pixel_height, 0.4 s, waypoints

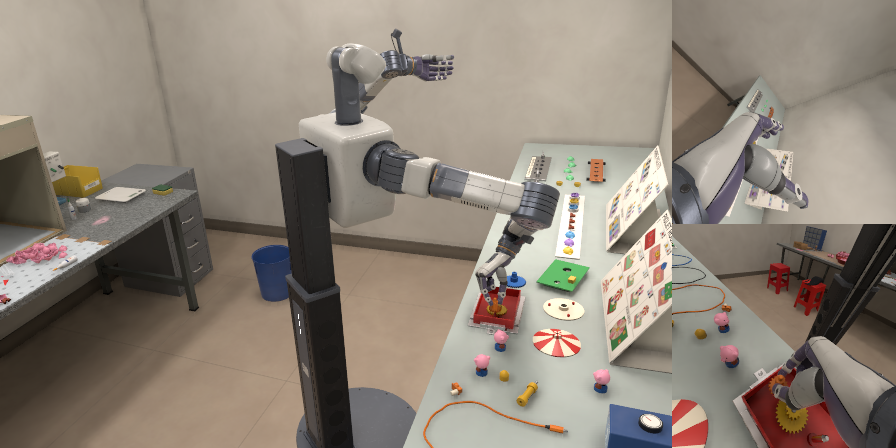R 384 917 1393, 5 89 -44, -99 -1 -13, 4, tips 15 33 124, 16 58 126, 7 45 63, -10 43 56, -22 42 51. L 357 329 1957, 99 -3 -13, -14 -36 -92, 96, tips 15 12 123, 21 -106 124, 4 -106 125, -13 -107 122, -28 -104 102. Base. Camera 990, -3 42 91, 100 8 0

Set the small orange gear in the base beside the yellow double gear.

R493301069498488502496t501510497i502489496m500500501r500500500l501499500 L449060662 B500500500
